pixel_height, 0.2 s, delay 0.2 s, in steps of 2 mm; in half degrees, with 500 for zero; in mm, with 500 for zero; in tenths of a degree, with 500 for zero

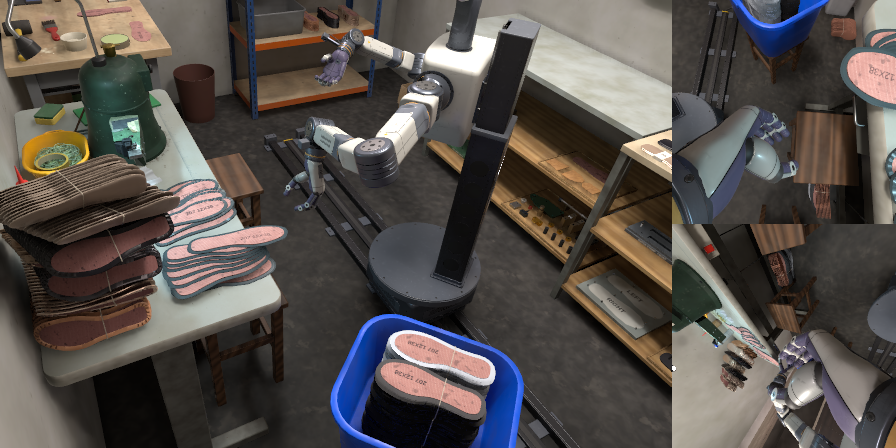R -6 776 1744, -39 -31 -87, -23 94 -23, 47, tips 15 16 124, 21 78 125, 4 77 125, -12 78 122, -27 80 110. L -70 954 1212, -67 74 -7, -64 -54 55, 39, tips 15 -20 125, 21 -74 125, 4 -74 125, -13 -75 122, -28 -76 109. Base. Camera 1706, 4 65 76, 100 -6 0

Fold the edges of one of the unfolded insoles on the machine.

R320068465500500500501t500500500i500500500m500500500r500500500 L288211381489432548501t500500500i500500500m500500500r500500500l500500500 B500500500
